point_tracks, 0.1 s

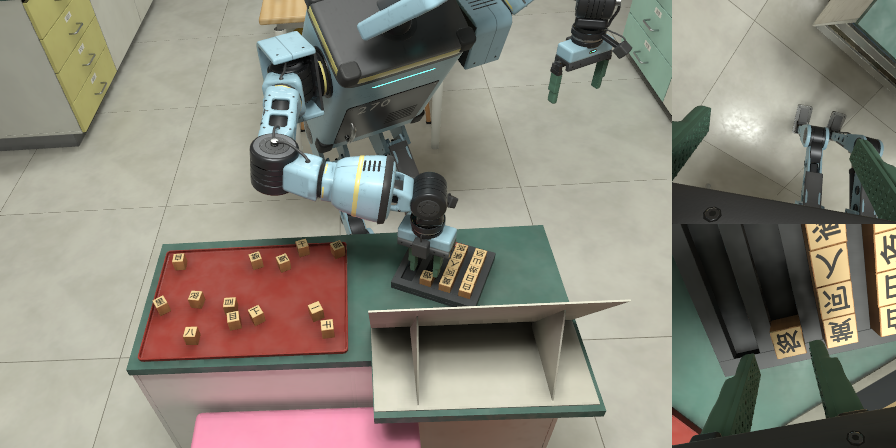R 192 93 1276, 7 70 71, 89 27 -36, 40. L 541 -304 1339, 8 70 71, -91 33 -23, 110. Base. Camera 1056, -8 -70 -71
0: (426.3, 227.3, 1.191)
1: (411.1, 262.1, 1.287)
2: (437.4, 270.3, 1.265)
10: (585.5, 39.7, 1.254)
11: (550.1, 96.8, 1.324)
12: (597.2, 80.6, 1.354)
base: (0.000, 0.000, 0.000)

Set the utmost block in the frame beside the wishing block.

0: (408.7, 227.1, 1.188)
1: (395.3, 261.2, 1.285)
2: (420.5, 271.2, 1.260)
10: (585.4, 39.8, 1.254)
11: (550.0, 96.9, 1.324)
12: (597.1, 80.7, 1.354)
